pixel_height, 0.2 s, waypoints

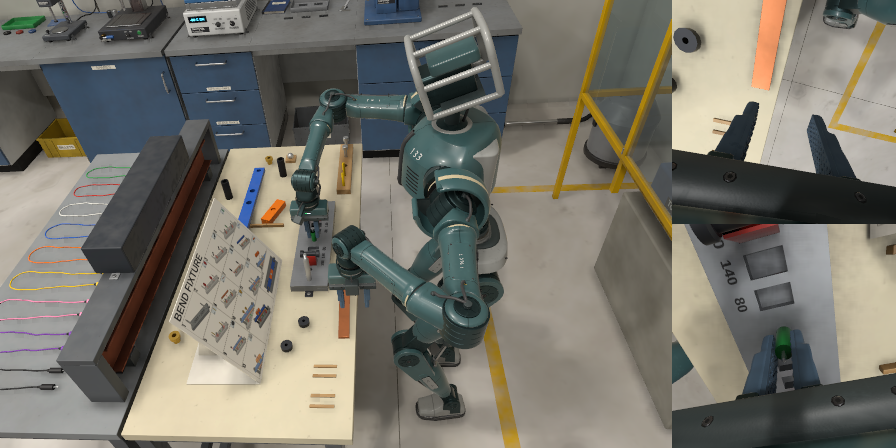R -163 1045 1110, 0 100 1, -100 0 6, 15. L -38 968 769, 0 100 -1, 100 0 -3, 50. Base. Camera 1099, -6 67 74, 100 9 0

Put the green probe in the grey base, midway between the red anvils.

R313233050500500500485 B500500500
